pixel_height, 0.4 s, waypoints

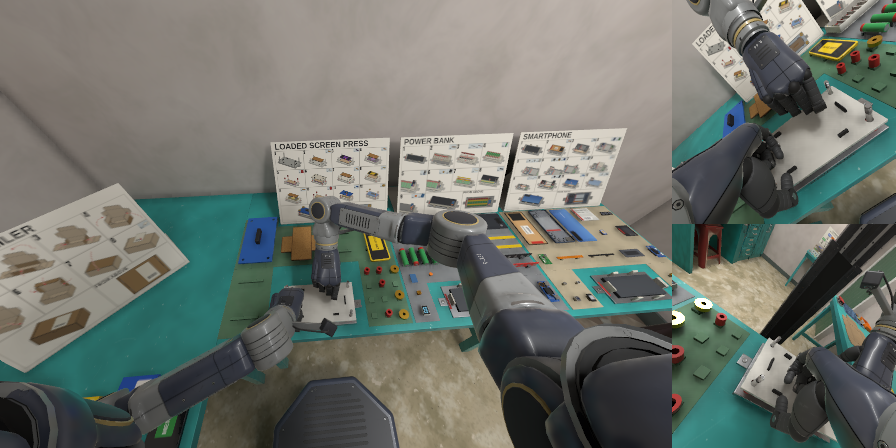R -8 617 290, 0 100 -1, 2 -1 -100, 9, tips 18 30 106, 18 64 107, 6 44 73, -10 41 65, -21 39 59. L -99 617 211, 1 100 -1, 3 -1 -100, 12, tips 17 -28 106, 18 -65 107, 7 -44 73, -10 -40 65, -21 -39 59. Base. Camera 666, 0 76 65, 100 0 0

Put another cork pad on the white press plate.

R327276080500523500498t500501501i500500501m501500499r500500499l500500500 L281306092500523500496t500498500i500501501m500500501r500500502l500500500 B500500500
